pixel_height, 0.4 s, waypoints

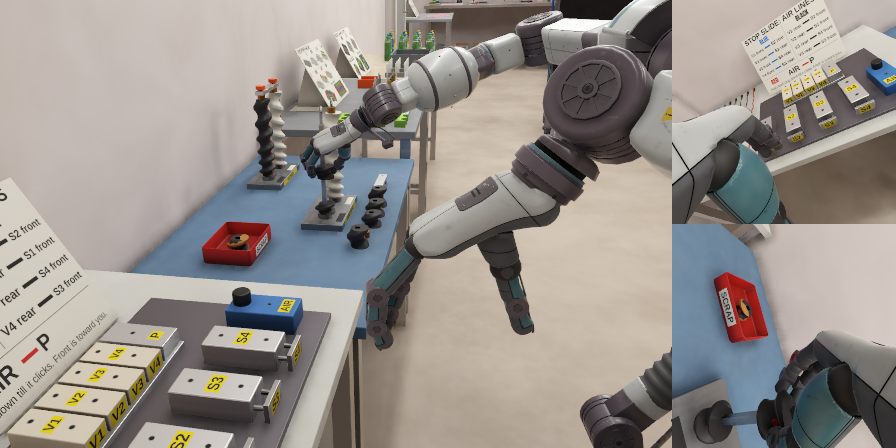R -53 498 1521, -25 83 50, -95 -10 -30, 39, tips 21 28 153, 34 89 154, 9 85 154. L 108 335 505, 0 100 0, 100 0 0, 119, tips 22 14 152, 30 -130 154, 6 -130 154. Base. Camera 664, -1 40 92, 100 4 0

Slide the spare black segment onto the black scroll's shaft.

R324192094500500500485t502511498i499493499m500495499 L452321329 B500500500
